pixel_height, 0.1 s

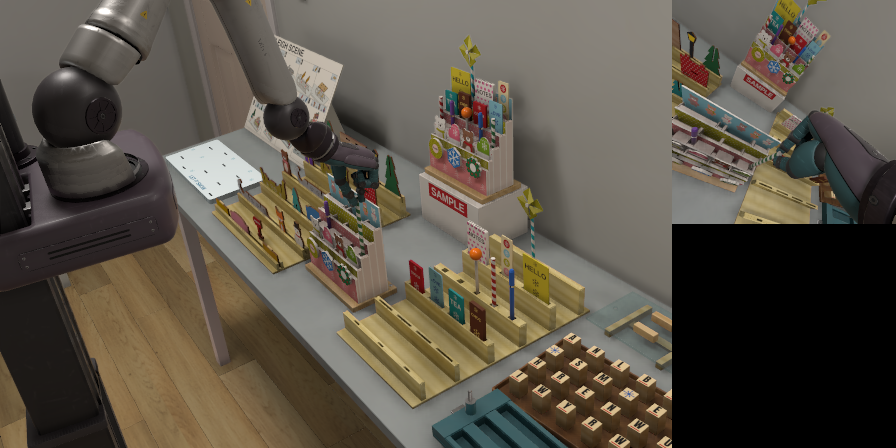R -45 682 1233, 3 100 1, 89 -3 45, 0, tips 15 35 125, 16 52 126, 6 44 68, -10 42 61, -22 41 55. Base. Camera 917, -7 51 86, 99 13 0

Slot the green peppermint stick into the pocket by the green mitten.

R358198231t502509498i501497499m500500500r500500500l500500500 B500500500
